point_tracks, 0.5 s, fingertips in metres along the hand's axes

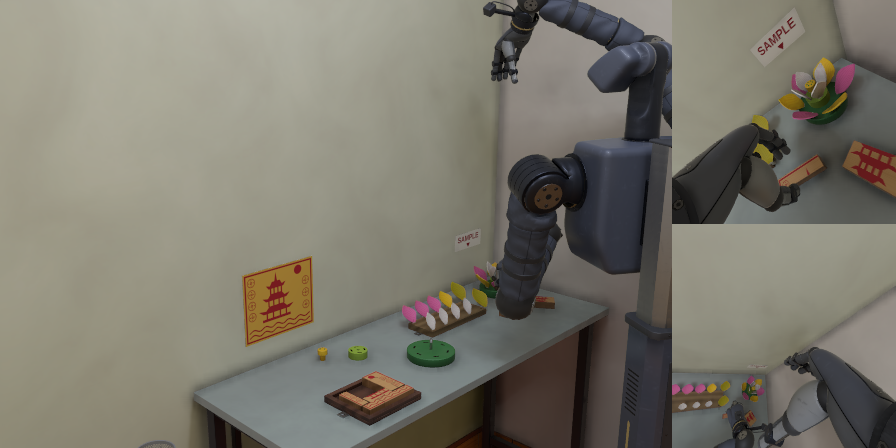R 439 -380 1899, 2 97 26, -20 -25 95, 96, tips 15 -12 123, 21 106 124, 4 106 125, -13 107 122, -28 104 102. L 511 195 2120, 1 97 25, 74 16 -65, 43, tips 15 -18 125, 24 -76 126, 6 -76 126, -10 -40 66, -21 -39 60. Base. Camera 1509, -2 -97 -26
0: (506.0, 28.9, 1.868)
1: (513.6, 78.0, 1.844)
2: (495.0, 75.4, 1.954)
3 thumb: (0.015, -0.012, 0.123)
4 index: (0.021, 0.106, 0.124)
5 middle: (0.004, 0.106, 0.125)
6 ring: (-0.013, 0.107, 0.122)
7 little: (-0.028, 0.104, 0.102)
10: (513.0, 250.4, 2.090)
11: (520.9, 292.5, 2.100)
12: (501.3, 287.7, 2.141)
13 thumb: (0.015, -0.018, 0.125)
14 index: (0.024, -0.076, 0.126)
15 middle: (0.006, -0.076, 0.126)
16 ring: (-0.010, -0.040, 0.066)
17 little: (-0.021, -0.039, 0.060)
base: (0.000, 0.000, 0.000)

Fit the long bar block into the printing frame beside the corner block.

0: (506.0, 28.8, 1.868)
1: (513.5, 77.9, 1.844)
2: (494.9, 75.3, 1.954)
10: (512.7, 252.3, 2.092)
11: (520.7, 294.3, 2.101)
12: (501.1, 289.5, 2.143)
13 thumb: (0.015, -0.017, 0.125)
17 little: (-0.021, -0.039, 0.059)
